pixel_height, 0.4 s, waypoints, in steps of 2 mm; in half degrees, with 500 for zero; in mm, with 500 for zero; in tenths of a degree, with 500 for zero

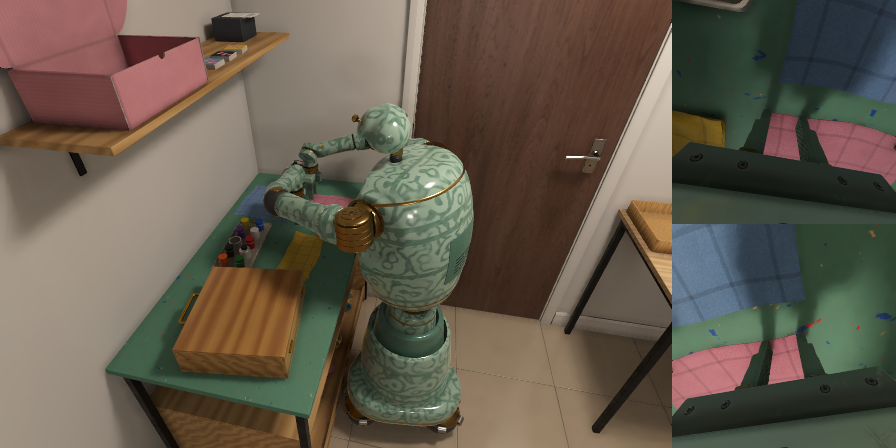R -127 954 1500, 2 100 1, 26 -1 97, 33. L -178 956 1311, 2 100 1, 25 -1 97, 34. Base. Camera 1750, -1 60 80, 100 2 0

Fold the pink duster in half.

R312195394500500500500 L298219394499499500500 B500500499
